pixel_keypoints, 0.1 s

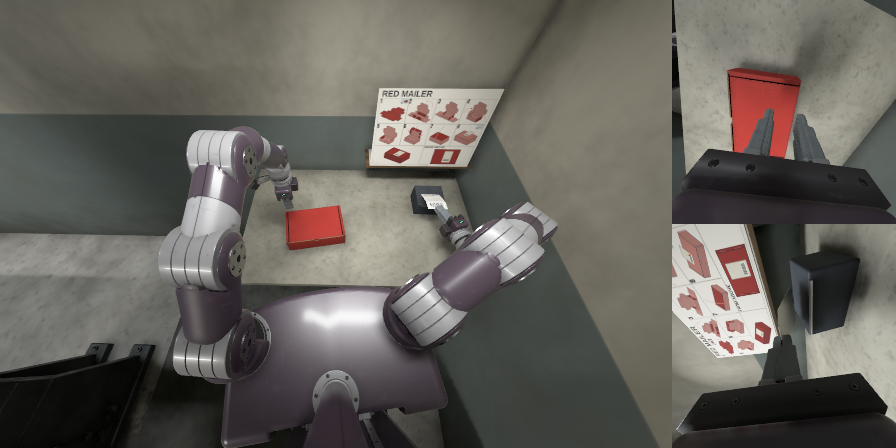R 404 -56 874, -26 -74 62, 1 63 77, 0. L -175 -85 834, 0 47 88, -11 -88 47, 30. Base. Camera 858, -1 -51 -86

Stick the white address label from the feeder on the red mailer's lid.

R613513484595477492594480483 L446434500452457500453473500 B500500500
